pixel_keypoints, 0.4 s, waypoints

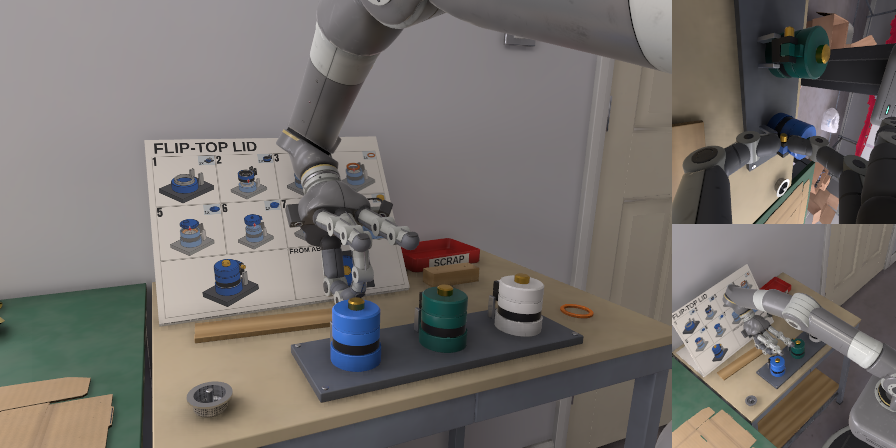R 28 96 613, 26 83 -50, 25 -56 -79, 7, tips 0 -16 158, 30 122 160, 0 14 160, -30 125 157. Base. Camera 303, 0 -97 -22

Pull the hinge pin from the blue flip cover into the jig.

R499506488520626484525615490t500500500i500503498m500500500r500500500 B500500500
